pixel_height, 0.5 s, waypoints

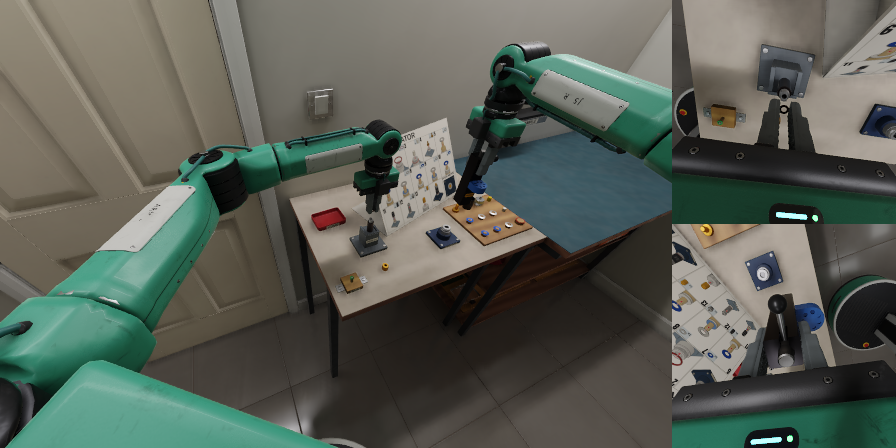R 338 318 545, 0 100 0, 23 0 -97, 32. L 104 470 571, -1 100 0, 92 0 38, 10. Base. Camera 625, 0 68 73, 100 0 0

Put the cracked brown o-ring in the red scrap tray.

R476164309500500500489 L348202158501559497498 B500500500
